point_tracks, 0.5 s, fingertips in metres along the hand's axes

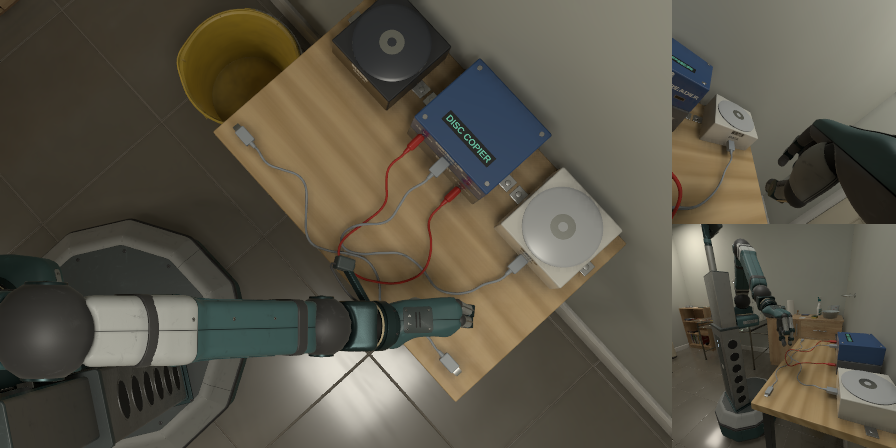R 164 131 1216, 37 12 92, 93 -8 -37, 12, tips 16 28 124, 16 66 124, 6 43 73. Base. Camera 1373, 1 -10 -100
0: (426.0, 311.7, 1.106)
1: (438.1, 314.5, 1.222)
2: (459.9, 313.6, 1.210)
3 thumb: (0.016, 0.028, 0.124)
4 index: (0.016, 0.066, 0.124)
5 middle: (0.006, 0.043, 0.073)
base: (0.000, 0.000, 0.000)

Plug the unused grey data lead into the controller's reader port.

0: (403.9, 298.5, 1.153)
1: (422.1, 335.4, 1.251)
2: (445.0, 322.9, 1.244)
3 thumb: (0.015, 0.023, 0.125)
4 index: (0.015, 0.070, 0.126)
5 middle: (0.006, 0.044, 0.074)
base: (0.000, 0.000, -0.001)
